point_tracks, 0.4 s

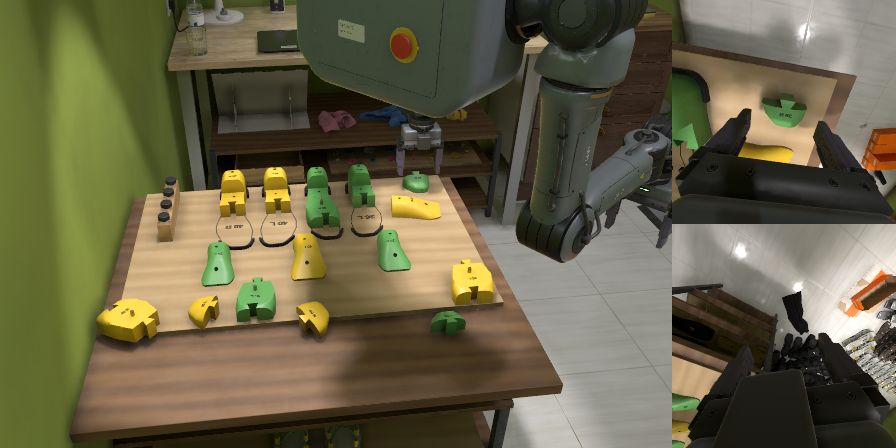R 607 13 1293, 1 83 55, 73 37 -57, 94. L 219 -147 1698, 1 84 55, 99 -6 8, 88. Base. Camera 892, -1 -83 -55
0: (650.4, 177.8, 1.227)
1: (607.2, 219.1, 1.326)
2: (663.5, 240.4, 1.260)
10: (420.4, 126.3, 1.632)
11: (437.4, 166.6, 1.702)
12: (397.5, 168.9, 1.694)
base: (0.000, 0.000, 0.000)

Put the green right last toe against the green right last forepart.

0: (650.5, 177.9, 1.226)
1: (607.3, 219.1, 1.325)
2: (663.5, 240.5, 1.260)
10: (419.4, 131.2, 1.641)
11: (436.3, 170.9, 1.712)
12: (396.7, 173.4, 1.703)
